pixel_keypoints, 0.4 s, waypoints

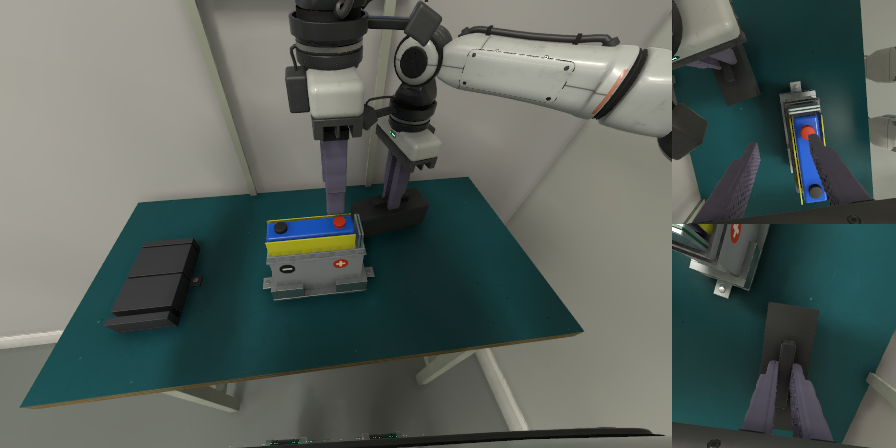R 116 -52 525, 0 66 75, -31 -71 63, 15. L -5 -52 369, 1 65 76, 12 75 -65, 60. Base. Camera 445, 0 -66 -75

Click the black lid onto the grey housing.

R552293182542417249538406239 L394247582416401567421360558 B500500500
